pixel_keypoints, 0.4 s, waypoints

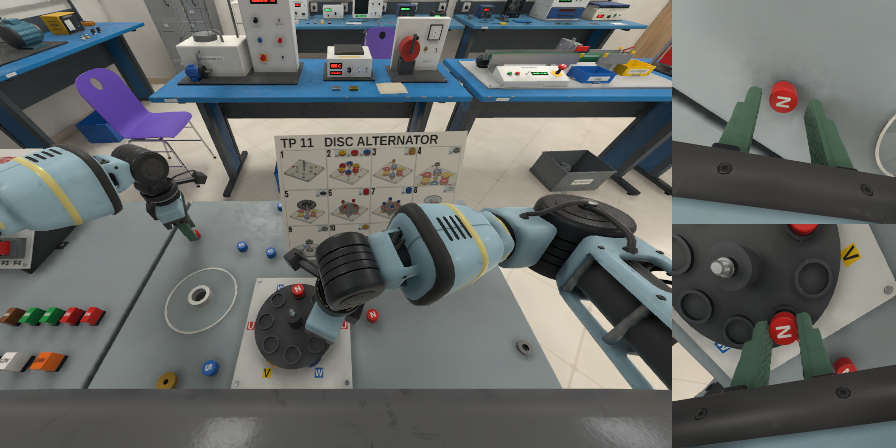R -19 177 438, -16 59 79, 38 -70 60, 23. L -392 17 618, 0 65 76, 50 66 -56, 39. Base. Head 0 50. Camera 517, 0 -64 -77

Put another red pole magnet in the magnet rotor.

R500609520485652523493627509 L333465518359523517355501516 B500500500
